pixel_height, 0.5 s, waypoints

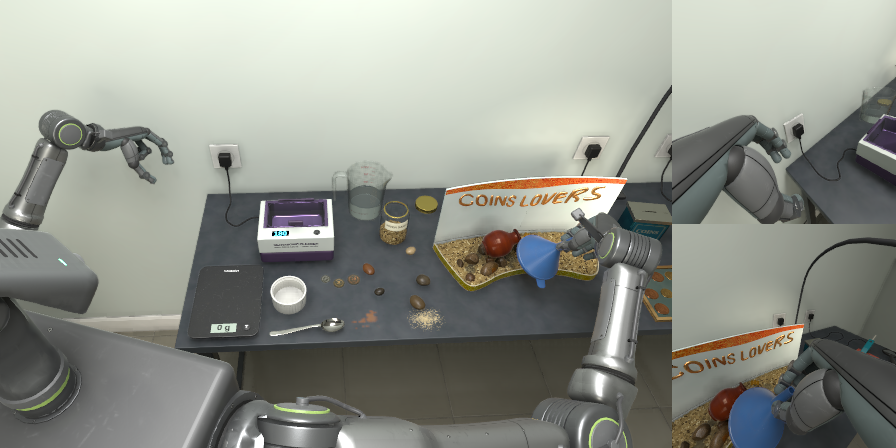R 525 777 709, -27 87 42, 73 -10 67, 7, tips 18 41 147, 25 68 150, 5 65 149, -15 60 145, -33 63 130. L -458 775 964, 42 91 -5, -32 9 -94, 56, tips 18 -17 148, 28 -90 149, 7 -93 149, -12 -48 79, -26 -46 71. Camera 998, 1 71 70, 100 -1 0

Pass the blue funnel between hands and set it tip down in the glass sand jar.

R534207316533498522493t502516494i499487495m501494497r500500500l500500500 L201152276498506464482t500489499i500507499m500509499r500500500l500500500
